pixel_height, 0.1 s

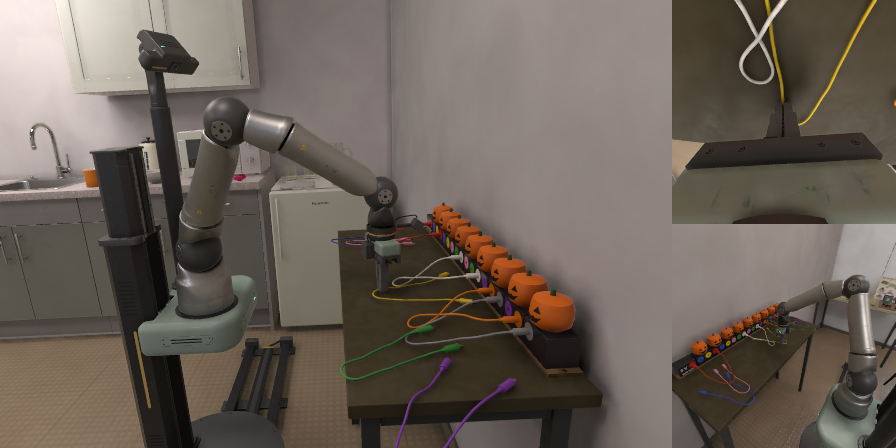R 93 401 901, 0 100 0, 26 0 -96, 1. Base. Camera 418, -1 26 97, 100 5 0

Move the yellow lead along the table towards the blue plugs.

R368284020500501500499 B500500500
